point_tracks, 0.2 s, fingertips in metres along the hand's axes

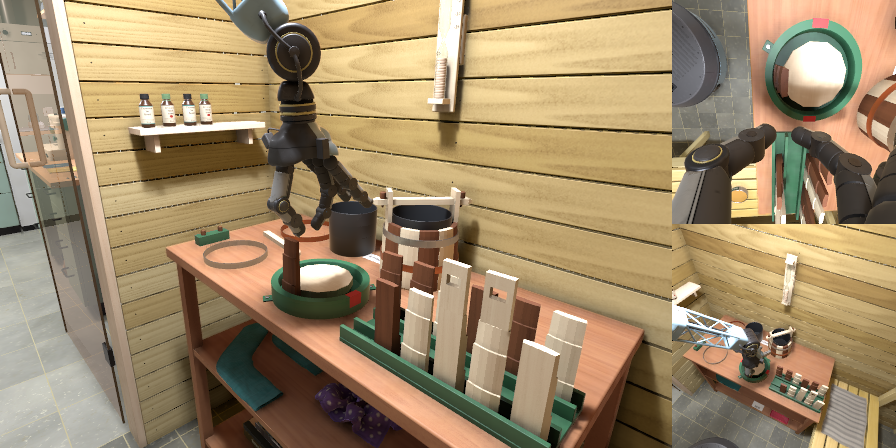R -51 -5 719, 6 93 36, 74 -28 61, 17, tips 0 -21 175, 30 124 158, 0 19 178, -30 123 158. Camera 1191, 0 -95 -31
0: (300.9, 153.6, 0.676)
1: (298.5, 222.8, 0.707)
2: (314.5, 217.2, 0.730)
3 thumb: (0.000, -0.021, 0.175)
4 index: (0.030, 0.124, 0.158)
5 middle: (0.000, 0.019, 0.178)
6 ring: (-0.030, 0.123, 0.158)

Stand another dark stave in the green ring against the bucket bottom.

0: (320.3, 156.6, 0.639)
1: (317.5, 229.6, 0.670)
2: (334.1, 223.2, 0.693)
4 index: (0.030, 0.125, 0.157)
5 middle: (0.000, 0.018, 0.178)
6 ring: (-0.030, 0.125, 0.157)
